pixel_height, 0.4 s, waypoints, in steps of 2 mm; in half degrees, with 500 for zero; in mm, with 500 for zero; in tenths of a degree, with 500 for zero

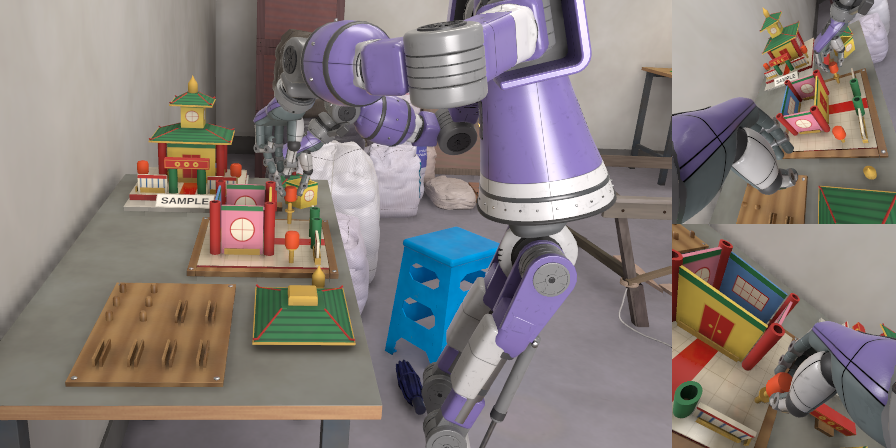R -77 469 1556, -1 100 1, -100 -1 -7, 22, tips 15 29 124, 24 66 125, 6 66 125, -10 43 56. L -77 318 1187, 0 100 1, 57 0 -82, 19, tips 15 -30 124, 23 -64 125, 7 -64 125, -10 -40 66. Base. Camera 1346, 2 33 94, 100 -5 0

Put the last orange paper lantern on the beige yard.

R290196430500500500485t501509498i499495499m500496499r500500500 L281167514500500500501t500500500i500500500r500500499
